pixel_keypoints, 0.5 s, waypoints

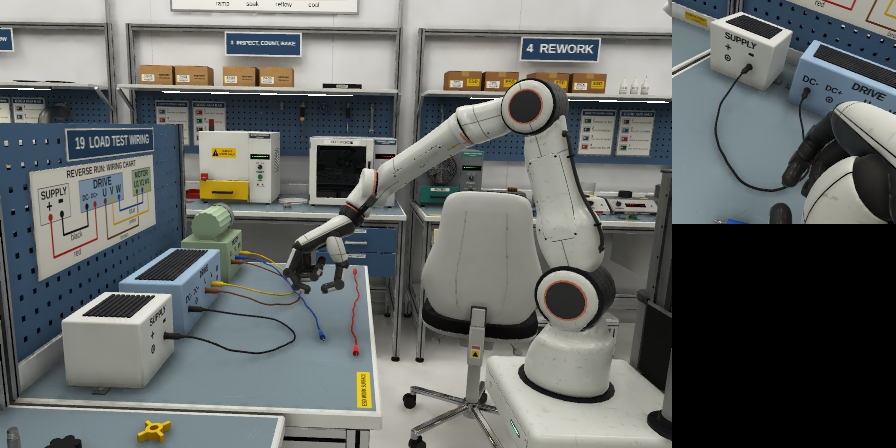R -46 162 1164, -1 99 -15, -100 -2 -2, 9, tips 24 45 154, 25 88 157, 9 62 105, -14 57 93, -30 55 84. Base. Camera 467, 2 -98 -19

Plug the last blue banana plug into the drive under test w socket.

R481567500491644499476646494t500500500i500500500m500500500r500500500l500500500 B500500500
